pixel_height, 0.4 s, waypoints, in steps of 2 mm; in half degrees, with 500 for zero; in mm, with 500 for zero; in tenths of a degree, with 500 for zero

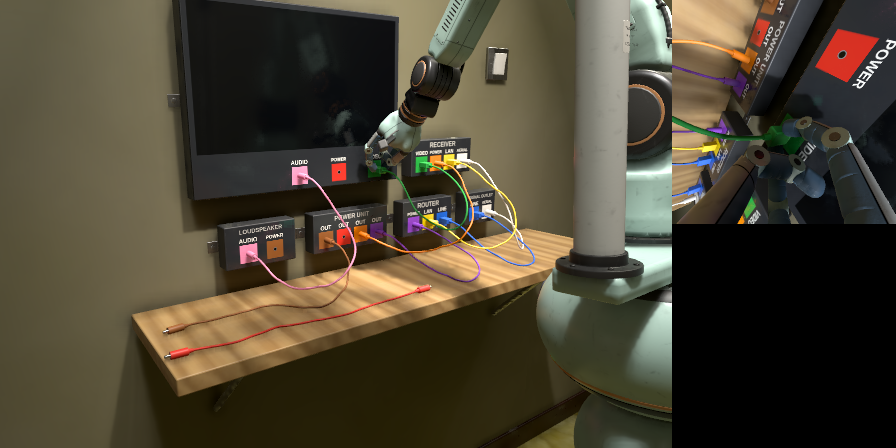R 98 123 1155, -38 73 57, -38 -68 62, 23, tips 0 28 102, 15 -2 144, -16 -2 145. Base. Camera 1171, 0 22 98, 100 1 0

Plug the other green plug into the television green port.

R379165524500500500485t500500500i482501492m519501492 B500500500
